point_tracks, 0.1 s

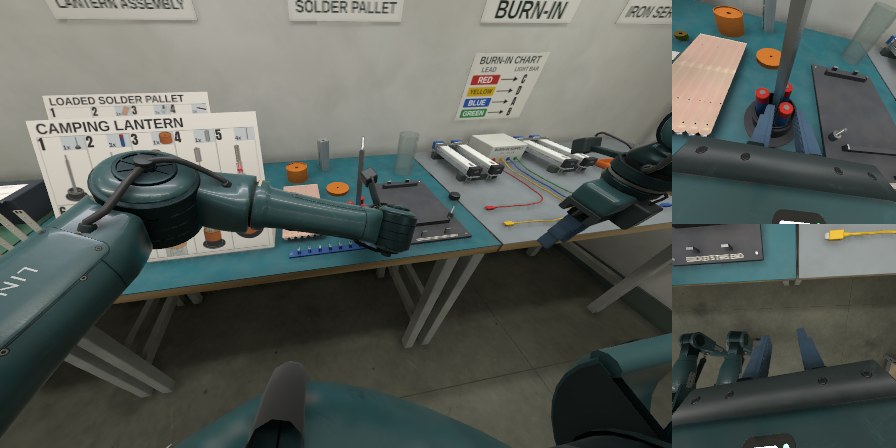R 397 24 404, -7 65 76, 94 -21 27, 36. L 70 -30 547, -8 -18 98, 100 -5 7, 27. Base. Camera 1168, 0 -77 -64
0: (626.0, 184.3, 0.313)
1: (544.9, 239.8, 0.396)
2: (565.8, 232.7, 0.411)
10: (376.6, 218.6, 0.430)
11: (373.2, 210.1, 0.549)
12: (354.2, 211.1, 0.546)
base: (0.000, 0.000, 0.000)

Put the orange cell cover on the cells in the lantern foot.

0: (625.9, 184.0, 0.313)
1: (544.8, 239.6, 0.396)
2: (565.7, 232.5, 0.411)
10: (379.3, 221.7, 0.405)
11: (375.0, 212.4, 0.524)
12: (355.2, 213.3, 0.521)
